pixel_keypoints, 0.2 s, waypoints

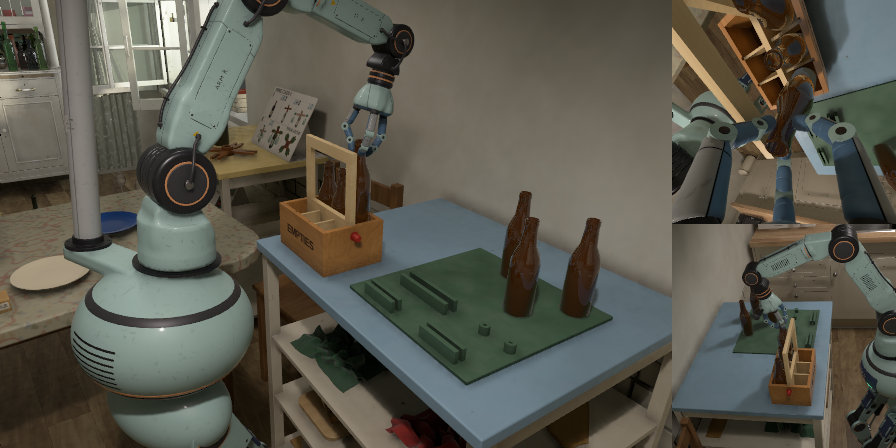R 58 -175 1205, -27 94 21, 88 33 -34, 23, tips 0 -19 146, 17 10 146, -18 11 146. Base. Camera 596, 1 -92 -39

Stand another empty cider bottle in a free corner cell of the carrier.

R537328508518400506529404510t500511495i486492493m513490492
